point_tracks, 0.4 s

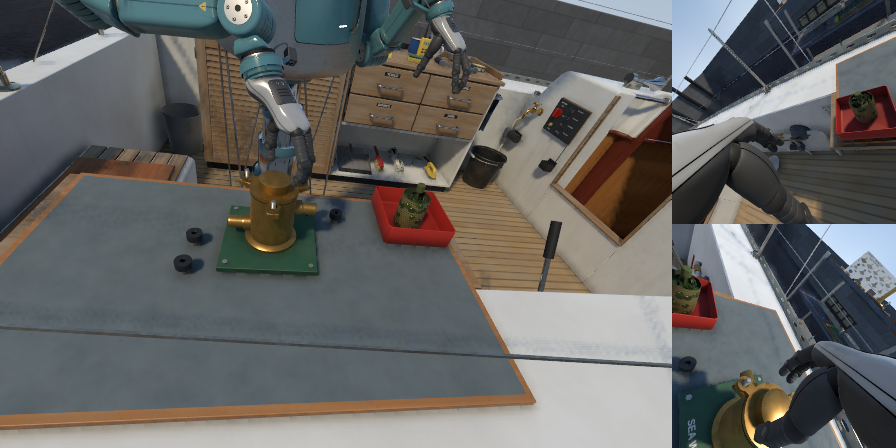R -88 -100 539, -20 76 62, 66 57 -49, 69, tips 16 5 124, 24 89 125, 6 89 126. L 258 -369 804, -19 75 63, -73 -54 43, 96, tips 15 12 123, 21 -106 124, 4 -106 125. Base. Camera 464, 19 -75 -63
0: (291.5, 94.3, 0.464)
1: (269.5, 152.9, 0.561)
2: (299.2, 177.9, 0.517)
3: (0.016, 0.005, 0.124)
4: (0.024, 0.089, 0.125)
5: (0.006, 0.089, 0.126)
10: (455.3, 25.9, 0.729)
11: (416.4, 72.1, 0.829)
12: (455.5, 87.5, 0.780)
13: (0.015, 0.012, 0.123)
14: (0.021, -0.106, 0.124)
15: (0.004, -0.106, 0.125)
base: (0.000, 0.000, 0.000)

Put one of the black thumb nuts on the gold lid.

0: (336.9, 109.4, 0.531)
1: (311.2, 163.8, 0.615)
2: (339.0, 177.1, 0.596)
3: (0.016, 0.018, 0.124)
4: (0.024, 0.079, 0.125)
5: (0.006, 0.079, 0.125)
10: (455.4, 25.9, 0.729)
11: (416.5, 72.2, 0.829)
12: (455.5, 87.5, 0.780)
